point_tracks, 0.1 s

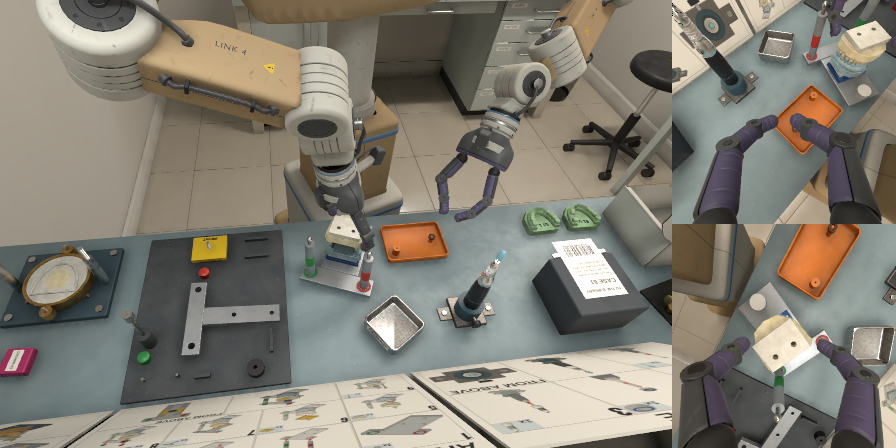R 21 5 685, 14 53 83, 58 64 -50, 77, tips 0 -47 146, 0 47 147. L 210 -24 707, -41 88 22, -81 -47 35, 12, tips 0 15 146, 0 -14 147. Base. Camera 630, 4 -63 -78
0: (338.0, 183.1, 0.585)
1: (330.7, 208.5, 0.710)
2: (364.4, 244.6, 0.661)
3: (0.000, -0.047, 0.146)
4: (0.000, 0.047, 0.147)
10: (485.8, 147.5, 0.681)
11: (444.1, 205.5, 0.713)
12: (460.8, 213.8, 0.702)
13: (0.000, 0.015, 0.146)
14: (0.000, -0.014, 0.147)
base: (0.000, 0.000, 0.000)

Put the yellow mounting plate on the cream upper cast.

0: (331.5, 170.4, 0.566)
1: (323.9, 199.2, 0.690)
2: (360.0, 234.8, 0.642)
3: (0.000, -0.048, 0.146)
4: (0.000, 0.047, 0.146)
10: (485.9, 147.5, 0.681)
11: (444.3, 205.5, 0.713)
12: (460.9, 213.7, 0.702)
14: (0.000, -0.015, 0.147)
